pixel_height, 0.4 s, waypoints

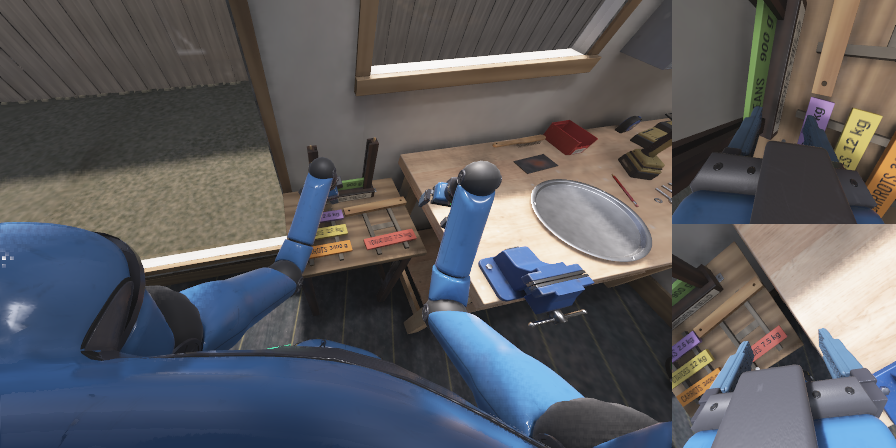R 317 537 438, 8 90 42, 97 2 -22, 94. L -13 646 587, 12 90 42, 22 39 -89, 60. Camera 763, 0 83 56, 100 0 0

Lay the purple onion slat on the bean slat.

R438204226 L319203101475507476500
